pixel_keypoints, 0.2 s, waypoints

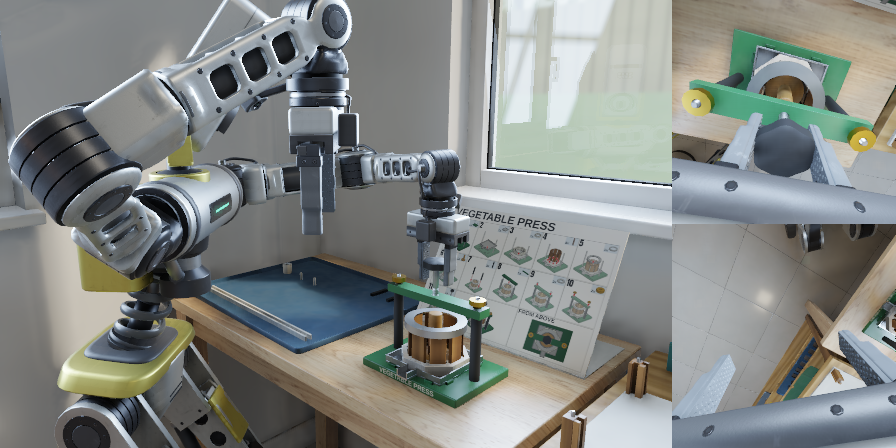R -18 -14 652, 1 97 22, 11 -22 97, 110. L 191 99 1062, 2 97 23, 68 15 -72, 46. Base. Camera 535, -2 -97 -22

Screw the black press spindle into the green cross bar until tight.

R481325500 L599484500605582497592569503 B500500500
